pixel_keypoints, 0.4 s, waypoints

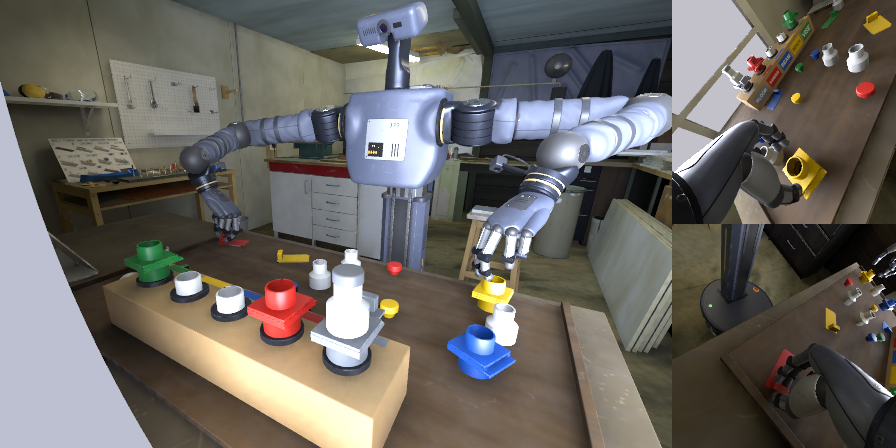R -324 33 881, -24 91 34, 94 31 -15, 11, tips 15 32 125, 24 58 126, 7 59 125, -10 41 66, -21 39 60. L 287 76 543, -1 96 29, 87 -14 47, 57, tips 15 -10 124, 24 -83 126, 6 -82 126, -10 -40 66, -22 -39 59. Base. Camera 321, 0 -96 -29

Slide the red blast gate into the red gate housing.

R393453496385510495391514497t501517494i498493497m499493497r500500497l500500497 L670464500671556498646569502t500499500i500500500m500500500r500500500l500499499 B500500500
